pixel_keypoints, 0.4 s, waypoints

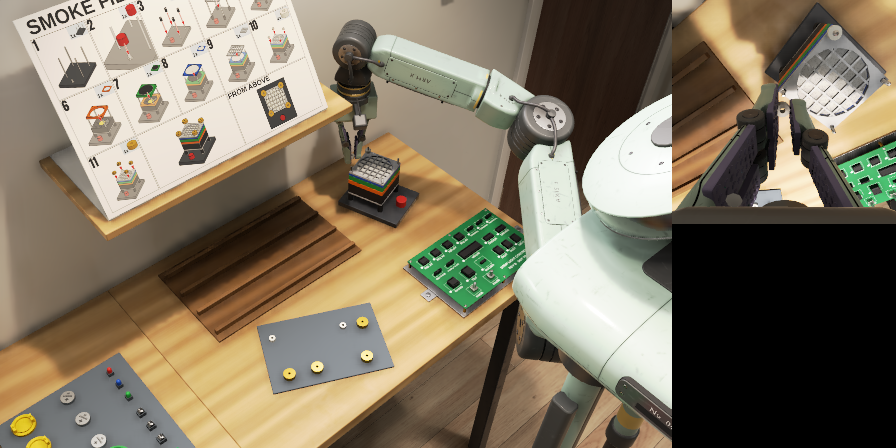R 33 -149 1564, 0 70 71, 99 -10 10, 9. Base. Camera 1164, 1 -70 -71

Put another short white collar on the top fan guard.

R516320501509392502520390502 B500500500
